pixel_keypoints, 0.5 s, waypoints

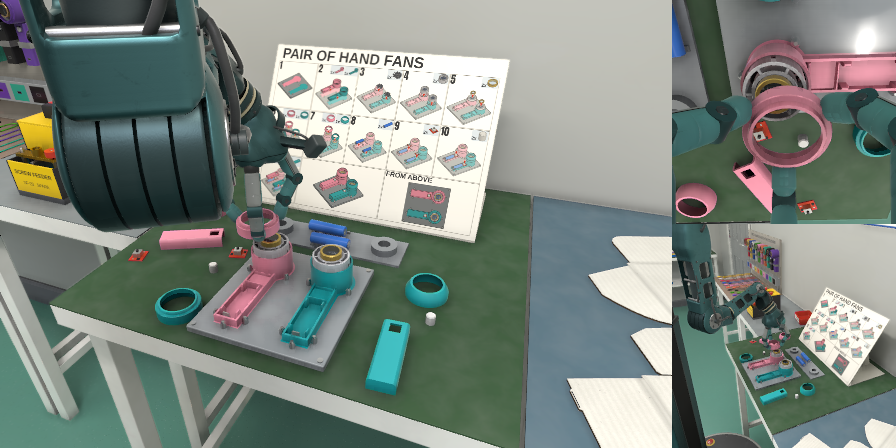R -108 -9 646, 0 86 51, -80 31 -52, 52, tips 0 -32 151, 31 18 152, -31 18 152. Base. Camera 422, 0 -86 -51

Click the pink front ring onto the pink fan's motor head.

R425373509449484502414502515t500535482i457475471m543475471 B500500500
